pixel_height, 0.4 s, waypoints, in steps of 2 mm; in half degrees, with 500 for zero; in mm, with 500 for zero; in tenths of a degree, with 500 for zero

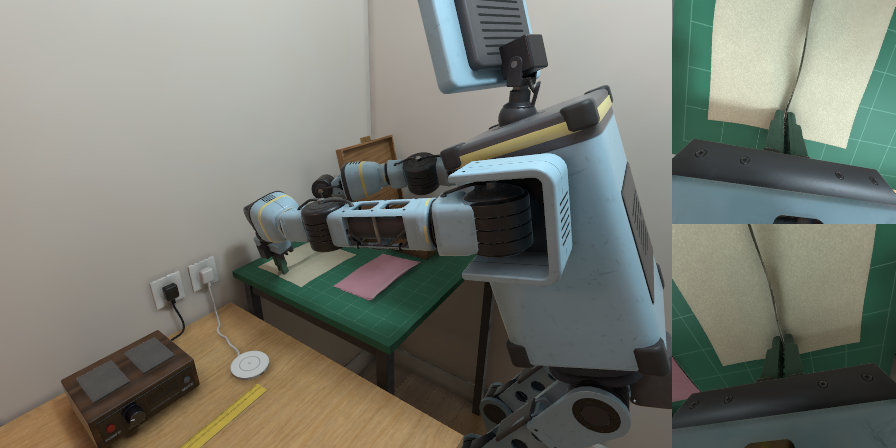R -57 548 1169, 0 100 -1, -75 0 66, 4. L -194 546 1018, 17 97 20, 75 1 -66, 4. Base. Camera 1411, -2 37 93, 100 6 0

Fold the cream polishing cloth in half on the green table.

R328243436499500499496 L282266437500500500502 B500500500
